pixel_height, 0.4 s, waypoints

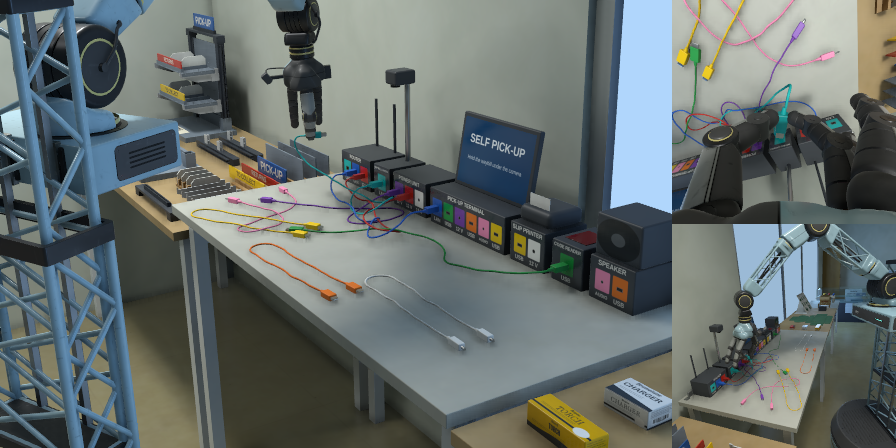R -84 514 2173, 5 100 3, -11 -3 99, 10, tips 0 -19 175, 30 95 176, 0 14 177, -30 98 176. Base. Camera 705, -1 33 94, 100 4 0

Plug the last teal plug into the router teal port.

R313159081503443501490t500517492i500500500m500474487r500500500 B500500500
